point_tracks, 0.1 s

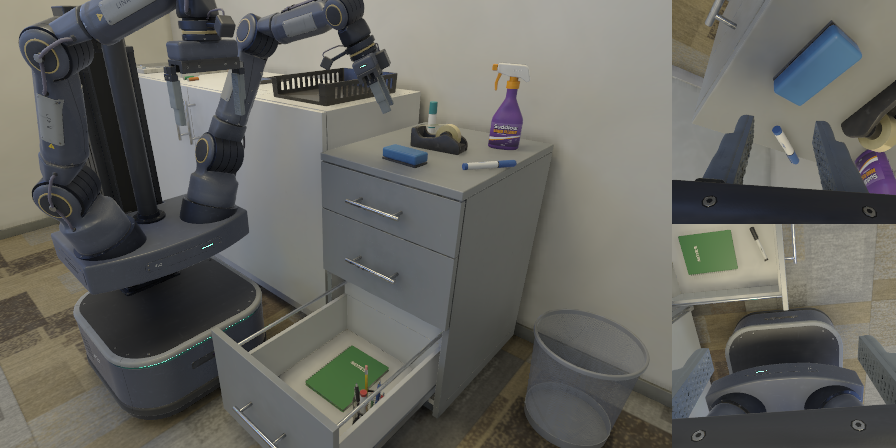R -224 -200 782, 0 90 43, -70 31 -64, 110. L 119 -281 1019, 45 81 37, 22 -51 83, 44. Camera 1041, -1 -90 -43
0: (201.4, 39.8, 0.730)
1: (240.8, 106.9, 0.824)
2: (176.9, 117.7, 0.740)
10: (363.7, 54.4, 0.974)
11: (387.3, 99.5, 1.046)
12: (384.0, 107.1, 0.992)

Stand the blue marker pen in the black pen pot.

0: (201.3, 39.9, 0.730)
1: (240.8, 107.0, 0.824)
2: (177.0, 117.8, 0.740)
10: (371.9, 63.1, 0.962)
11: (398.2, 105.1, 1.035)
12: (399.3, 112.7, 0.980)
